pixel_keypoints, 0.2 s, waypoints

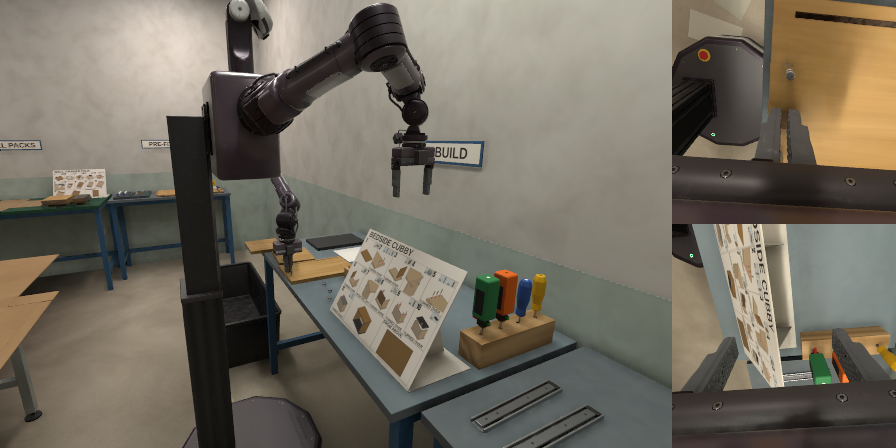R 210 -90 951, 1 97 24, 91 -10 40, 90. L -197 186 1416, 0 97 25, 91 -10 40, 6. Base. Camera 556, 0 -97 -24

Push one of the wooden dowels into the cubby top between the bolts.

R576384500557452500590448500 L451524501457565503447567498 B500500500
